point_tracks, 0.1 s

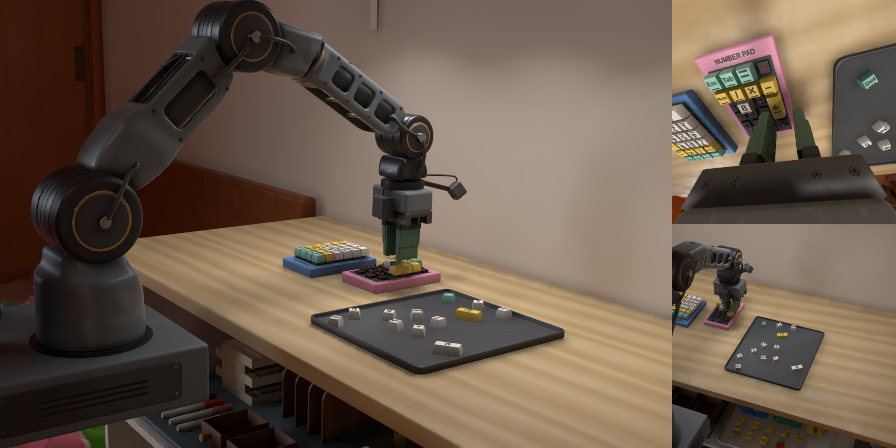R 106 42 1460, -2 98 21, 52 19 -83, 24. Base. Camera 407, 2 -98 -21
0: (401.7, 176.2, 1.436)
1: (391.6, 245.8, 1.479)
2: (407.3, 251.4, 1.442)
base: (0.000, 0.000, 0.000)

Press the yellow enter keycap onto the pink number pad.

0: (417.4, 174.9, 1.395)
1: (409.8, 246.2, 1.440)
2: (419.8, 252.6, 1.399)
